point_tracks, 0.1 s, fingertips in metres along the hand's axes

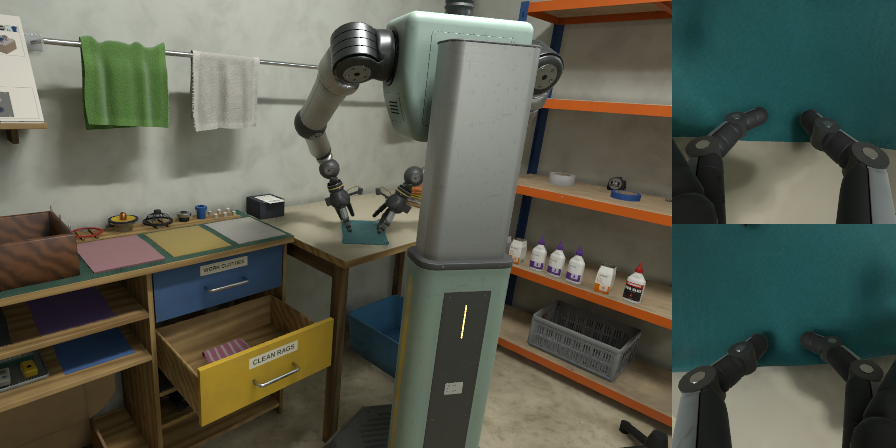R 170 14 1723, -52 82 25, 0 -29 96, 28, tips 0 -24 145, 23 102 129, 0 22 146, -23 102 129. L 49 7 1720, 32 91 27, 0 29 -96, 28, tips 0 24 145, 23 -103 129, 0 -22 147, -23 -103 129. Base. Camera 1286, 6 -96 -29
0: (396.3, 200.8, 1.693)
1: (379.7, 228.6, 1.700)
2: (378.6, 224.9, 1.746)
3 thumb: (0.000, -0.024, 0.145)
4 index: (0.023, 0.102, 0.129)
5 middle: (0.000, 0.022, 0.146)
6 ring: (-0.023, 0.102, 0.129)
10: (337.9, 196.0, 1.688)
11: (348.0, 226.7, 1.697)
12: (347.6, 223.1, 1.743)
13 thumb: (0.000, 0.024, 0.145)
14 index: (0.023, -0.103, 0.129)
15 middle: (0.000, -0.022, 0.147)
16 ring: (-0.023, -0.103, 0.129)
base: (0.000, 0.000, 0.000)

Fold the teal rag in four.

0: (396.2, 201.2, 1.693)
1: (379.6, 229.0, 1.700)
2: (378.5, 225.3, 1.746)
6 ring: (-0.023, 0.103, 0.129)
10: (337.9, 196.5, 1.688)
11: (347.9, 227.2, 1.698)
12: (347.6, 223.5, 1.744)
14 index: (0.023, -0.103, 0.128)
16 ring: (-0.023, -0.102, 0.129)
